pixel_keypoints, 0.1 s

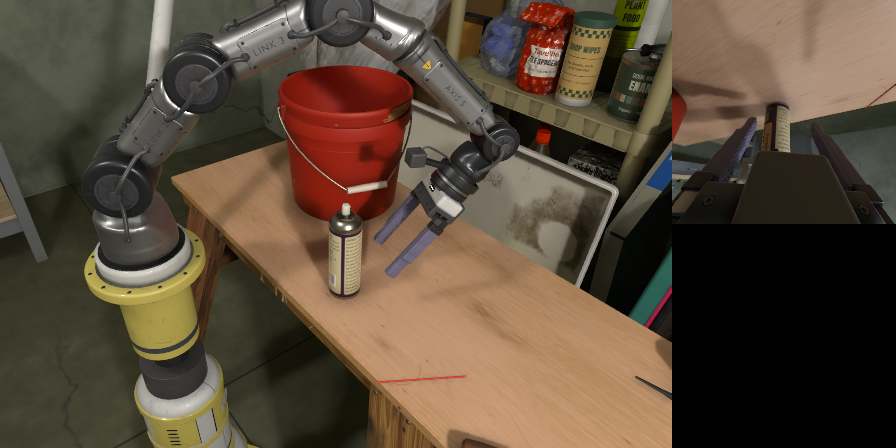R 83 45 830, -61 71 36, 13 53 -84, 80. Camera 615, 1 -82 -58

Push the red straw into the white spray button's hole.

R602473452561527482557583481
